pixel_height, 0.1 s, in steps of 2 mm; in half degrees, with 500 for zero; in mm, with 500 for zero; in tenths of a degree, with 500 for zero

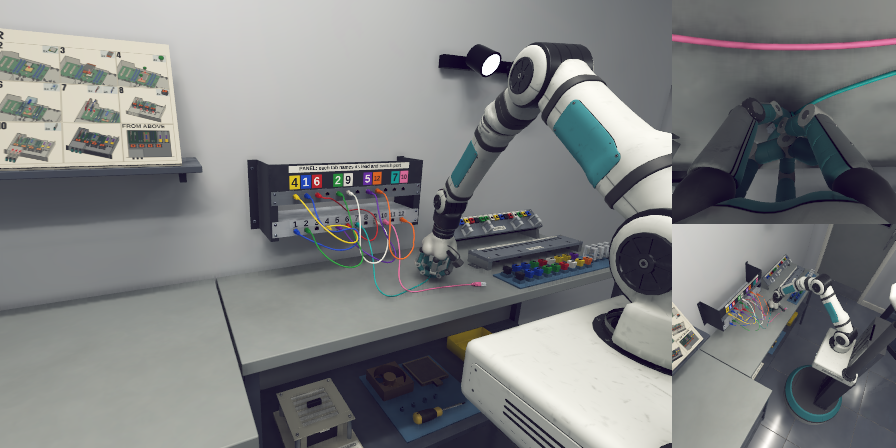R 303 438 992, -3 97 25, -76 -19 62, 6, tips 0 -1 138, -14 5 115, 6 12 138, -7 18 141, 20 7 90. Base. Camera 1308, 0 27 96, 100 -2 0

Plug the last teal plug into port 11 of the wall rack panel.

R432272439500500500496t500521477i495502492m494488491r500485494l499499503 B500500500
